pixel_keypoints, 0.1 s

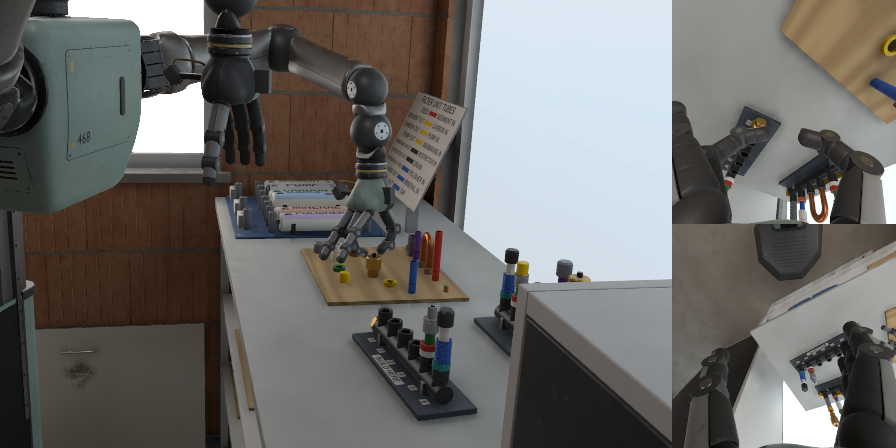R -149 -84 1075, -4 96 27, 20 -25 95, 126, tips 0 -75 145, 23 74 147, 0 74 147, -23 74 147. L 69 59 1462, 2 99 13, 73 -10 67, 29, tips 0 24 129, 23 -103 129, 0 -23 131, -23 -102 129. Base. Camera 573, 4 -96 -27

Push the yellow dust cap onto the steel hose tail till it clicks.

R393278500 L525451534534540533520545535t500499500i500500500m500500499r500500500 B500500500
